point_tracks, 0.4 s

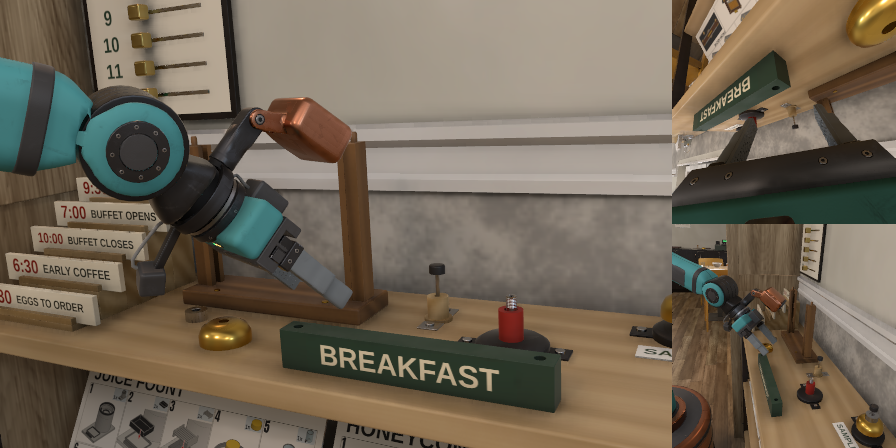R -23 59 681, 65 56 50, -54 -12 83, 80. Camera 1129, -7 -98 -20
0: (220.9, 213.0, 0.620)
1: (338.9, 293.4, 0.639)
2: (286.4, 273.8, 0.722)

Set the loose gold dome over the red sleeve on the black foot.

0: (104.4, 224.8, 0.636)
1: (223.6, 298.8, 0.668)
2: (174.4, 281.3, 0.744)
